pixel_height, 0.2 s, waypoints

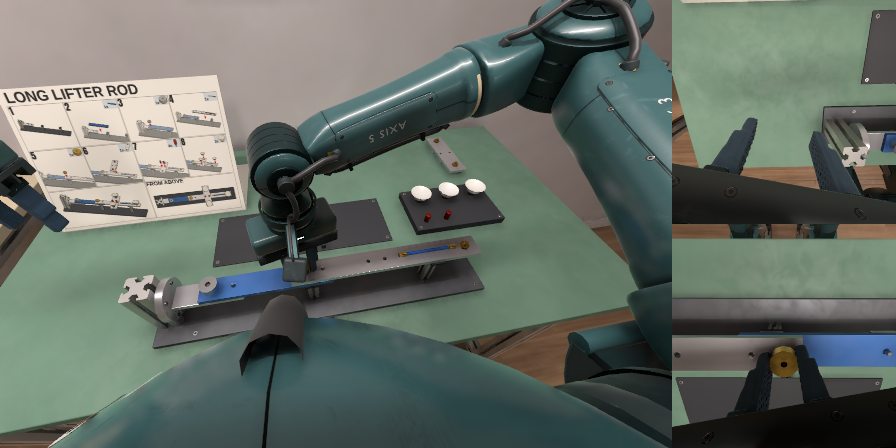R -57 371 220, 0 100 0, -92 0 -40, 26. L -429 278 240, 0 100 0, 100 0 -7, 57. Base. Head -10 50. Camera 485, 0 77 64, 100 0 0

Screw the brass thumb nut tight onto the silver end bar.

R300266113501552500474 L032219206 B500500500
